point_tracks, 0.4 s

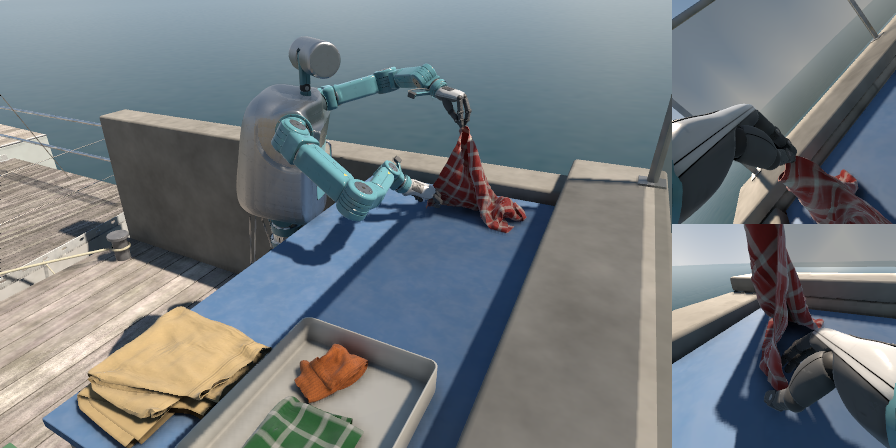R 329 -83 1698, 33 39 86, 88 19 -43, 42, tips 15 19 124, 21 76 126, 4 75 126. L 413 -332 1567, 32 94 8, -56 12 82, 0, tips 14 -43 124, 21 -49 125, 4 -46 125. Base. Camera 752, -3 -89 -46
0: (421.3, 184.4, 1.595)
1: (419.0, 198.3, 1.712)
2: (435.7, 201.3, 1.685)
3: (0.015, 0.019, 0.124)
4: (0.021, 0.076, 0.126)
5: (0.004, 0.075, 0.126)
10: (449.5, 86.8, 1.557)
11: (458.2, 122.9, 1.575)
12: (462.9, 121.1, 1.559)
13: (0.014, -0.043, 0.124)
14: (0.021, -0.049, 0.125)
15: (0.004, -0.046, 0.125)
base: (0.000, 0.000, 0.000)

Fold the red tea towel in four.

0: (421.1, 184.4, 1.596)
1: (420.5, 198.6, 1.709)
2: (434.1, 201.0, 1.688)
3: (0.015, 0.024, 0.124)
4: (0.021, 0.069, 0.125)
5: (0.004, 0.069, 0.125)
10: (449.5, 86.7, 1.557)
11: (458.2, 122.9, 1.575)
12: (462.9, 121.1, 1.559)
13: (0.020, -0.079, 0.104)
14: (0.019, -0.025, 0.113)
15: (0.006, -0.034, 0.118)
